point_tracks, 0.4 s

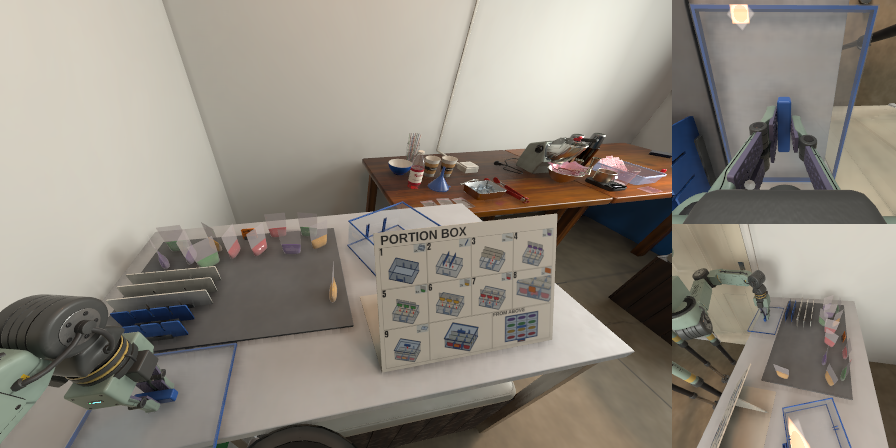R -338 317 414, 0 80 60, 14 59 -79, 16. Base. Camera 543, 0 -80 -60
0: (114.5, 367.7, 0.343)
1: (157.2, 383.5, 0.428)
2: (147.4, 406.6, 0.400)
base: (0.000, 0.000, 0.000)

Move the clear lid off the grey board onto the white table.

0: (118.1, 369.9, 0.347)
1: (162.1, 379.6, 0.440)
2: (147.4, 414.4, 0.398)
